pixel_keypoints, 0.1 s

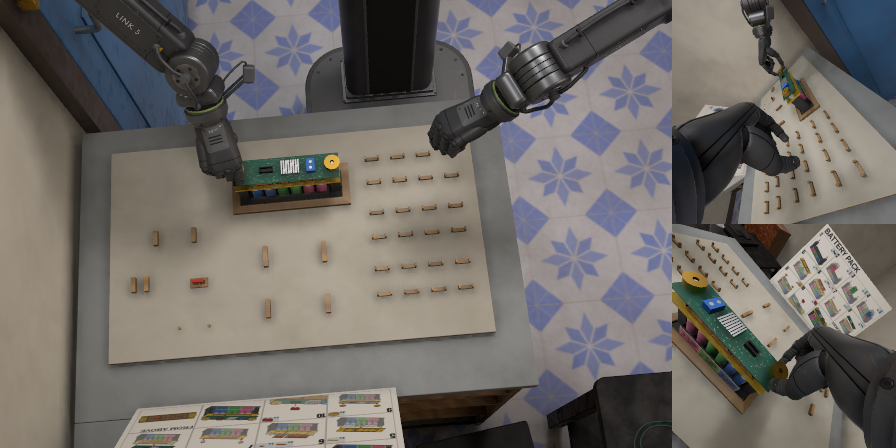R -163 -88 1357, 6 33 94, 26 91 -33, 11, tips 13 23 104, 14 56 105, 5 38 53, -9 36 47, -18 35 43. L 179 -129 1324, -7 44 89, 97 -19 16, 13, tips 12 -21 105, 13 -57 105, 6 -37 62, -8 -34 55, -18 -32 50. Base. Camera 1364, -6 -32 -95

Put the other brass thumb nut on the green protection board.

R386371501398409499401425502t500500499i500500499m500500501r500500501l500500501 L626313500619375500602381500t500500500i500500500m500500500r500500499l500500500 B500500500
